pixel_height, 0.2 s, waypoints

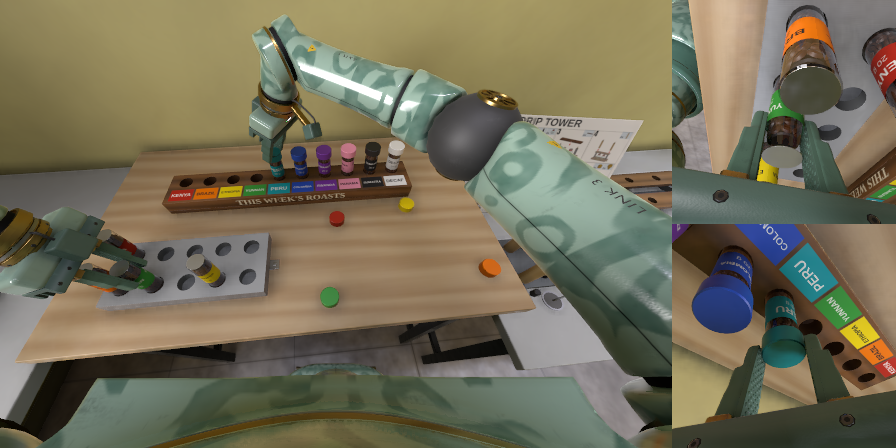R -144 332 426, -32 94 15, -41 1 -91, 36. L -347 363 143, 35 94 4, -10 -1 100, 29. Base. Head 0 56. Camera 452, 0 83 56, 100 0 0

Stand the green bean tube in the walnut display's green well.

R273151117500500499488 L127270099500500500490
